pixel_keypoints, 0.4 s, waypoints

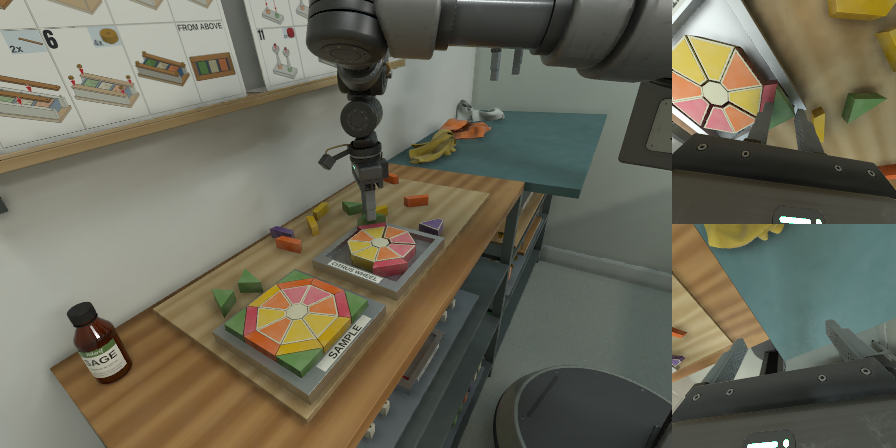R 497 -442 1026, 10 88 47, 77 -37 52, 110. L 74 -29 783, 11 88 46, -12 -45 88, 32. Base. Camera 420, -10 -88 -47

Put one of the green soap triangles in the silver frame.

R673204500 L528407504530478500534491508 B500500500
